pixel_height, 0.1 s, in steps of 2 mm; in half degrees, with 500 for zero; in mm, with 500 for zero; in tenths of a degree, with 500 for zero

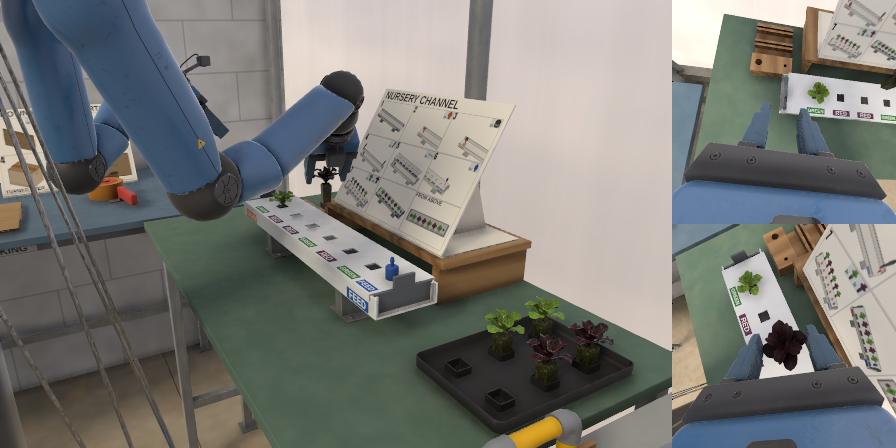R -26 261 1071, -15 78 61, 97 0 24, 61. L -279 197 1265, 59 77 25, 40 -1 -92, 38. Base. Camera 1321, -1 33 95, 100 2 0

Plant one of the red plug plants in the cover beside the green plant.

R308171528500485500499 L218129562 B500500500
